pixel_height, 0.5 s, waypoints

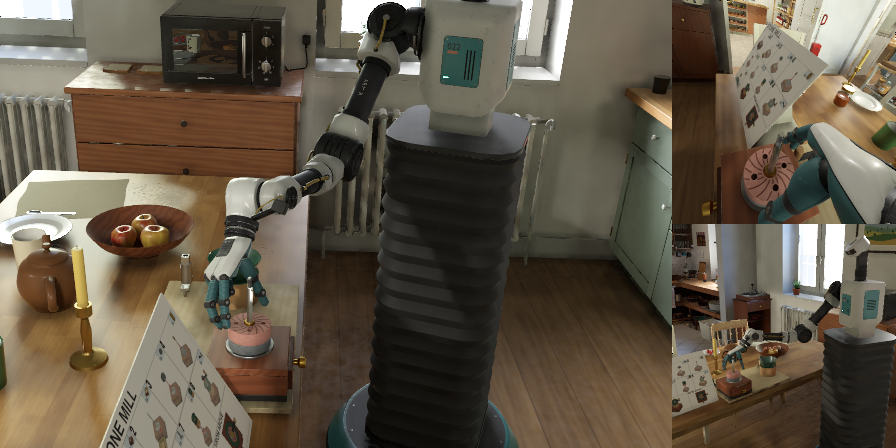R -140 742 1228, 31 92 -24, -62 0 -79, 94, tips 15 -8 124, 23 101 125, 6 101 125, -10 41 64, -21 39 59. Base. Camera 902, 2 41 91, 100 -4 0

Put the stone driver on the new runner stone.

R209262169498536498501t500499500i500500500m500500500r500499501l500500500 B500500500
